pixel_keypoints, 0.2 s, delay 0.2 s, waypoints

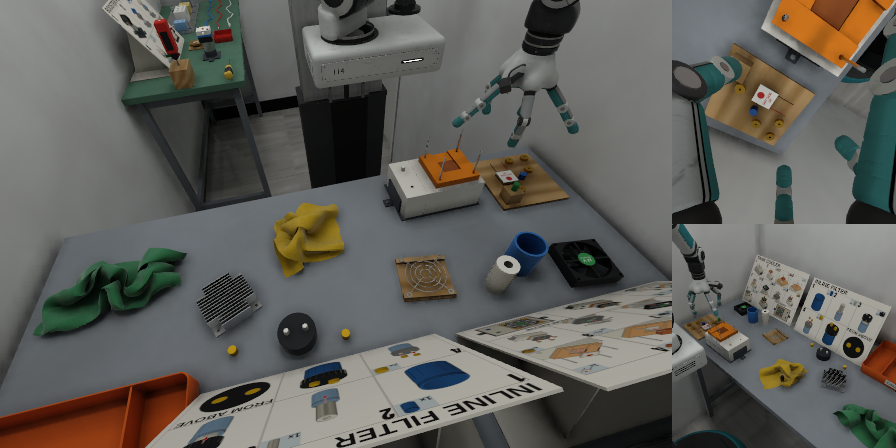R 377 -223 681, 5 64 77, 19 -76 62, 114, tips 0 -68 147, 111 -36 131, 37 51 147, -38 52 147, -113 -37 129. Base. Camera 578, -6 -64 -76

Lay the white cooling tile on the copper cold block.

R701270514676372531679335494t500513500i501500499m489485500r511486500l500500500 B500500500
